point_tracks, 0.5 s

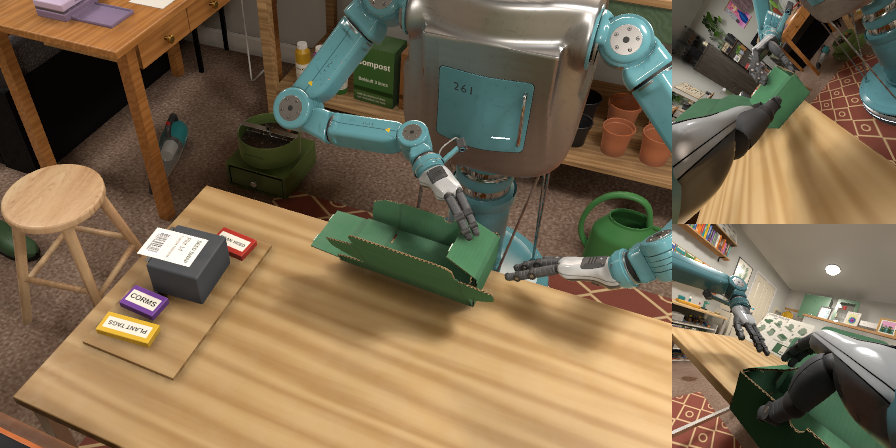R 260 7 1342, 45 89 9, -6 13 -99, 75, tips 15 2 125, 21 92 125, 4 93 126. L 408 143 1236, -15 75 64, 87 41 -27, 28, tips 55 -104 74, 27 -143 97, 4 -151 105. Base. Camera 1728, -2 -73 -68
0: (440.8, 171.9, 1.331)
1: (464.5, 223.4, 1.389)
2: (471.0, 230.0, 1.294)
3: (0.015, 0.002, 0.125)
4: (0.021, 0.092, 0.125)
5: (0.004, 0.093, 0.126)
10: (586.8, 254.5, 1.158)
11: (574.0, 308.3, 1.229)
12: (548.3, 296.6, 1.242)
13: (0.055, -0.104, 0.074)
14: (0.027, -0.143, 0.097)
15: (0.004, -0.151, 0.105)
base: (0.000, 0.000, 0.000)

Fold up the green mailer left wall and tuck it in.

0: (440.7, 172.4, 1.331)
1: (464.4, 223.8, 1.389)
2: (470.8, 230.5, 1.295)
5: (0.004, 0.091, 0.126)
10: (587.1, 305.2, 1.168)
11: (554.8, 355.1, 1.233)
12: (533.0, 338.1, 1.240)
15: (0.004, -0.153, 0.102)
